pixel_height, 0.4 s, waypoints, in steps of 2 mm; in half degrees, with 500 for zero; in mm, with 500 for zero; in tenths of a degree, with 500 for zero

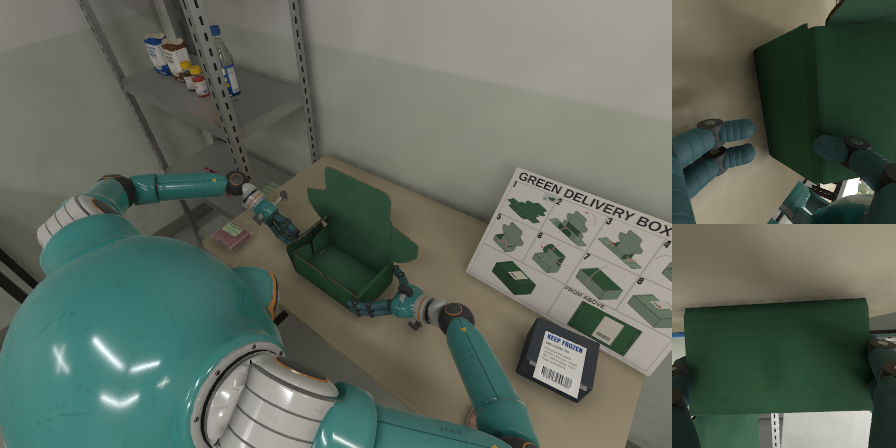R 35 745 530, -69 34 63, -68 0 -74, 126, tips 0 -85 140, 12 72 147, -12 74 145. L -167 730 696, 69 57 -46, 32 -80 -51, 46, tips 0 32 129, 12 -31 131, -12 -31 131. Base. Camera 1573, -5 70 72, 100 7 0

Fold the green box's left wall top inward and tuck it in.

R371286414500500500499t500524509i500474506m500485505 L306242430500500500499t500500500i500500500m500500500 B500500500
